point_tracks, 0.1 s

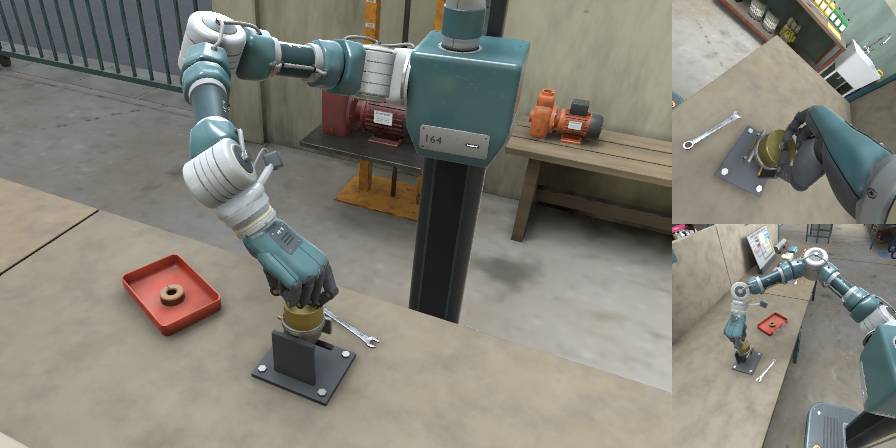R -49 113 814, -1 82 57, 91 25 -34, 5, tips 13 32 106, 19 61 108, 7 44 63, -10 41 56, -22 41 51. Camera 686, 1 -83 -56
0: (298.6, 234.5, 0.746)
1: (292.8, 299.6, 0.818)
2: (308.4, 304.7, 0.810)
3: (0.013, 0.032, 0.106)
4: (0.019, 0.061, 0.108)
5: (0.007, 0.044, 0.063)
6: (-0.010, 0.041, 0.056)
7: (-0.022, 0.041, 0.051)

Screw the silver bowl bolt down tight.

0: (300.2, 235.0, 0.746)
1: (293.0, 303.2, 0.813)
2: (312.3, 302.6, 0.815)
3: (0.014, 0.031, 0.106)
4: (0.018, 0.063, 0.107)
5: (0.007, 0.044, 0.065)
6: (-0.010, 0.041, 0.058)
7: (-0.021, 0.041, 0.052)
